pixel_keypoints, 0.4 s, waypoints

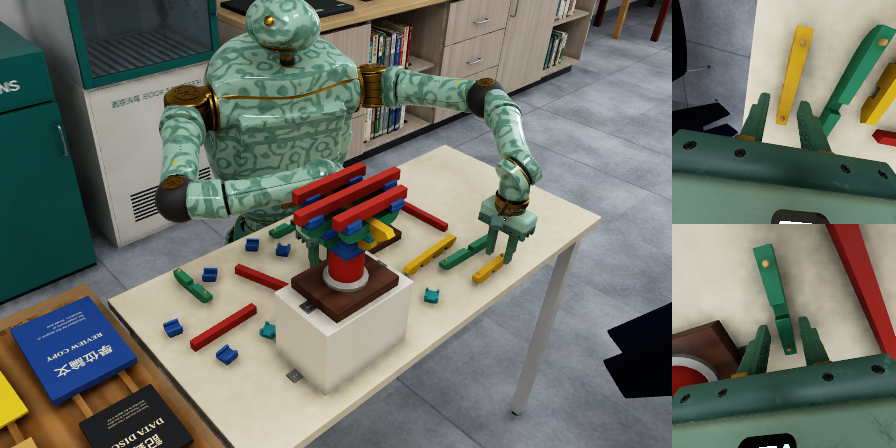R -29 81 1294, -3 82 58, -79 33 -51, 34. L 360 65 1311, -3 81 58, -70 -43 57, 34. Base. Camera 1642, 3 -82 -57

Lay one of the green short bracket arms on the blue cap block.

R487491504 L671475500 B500500500
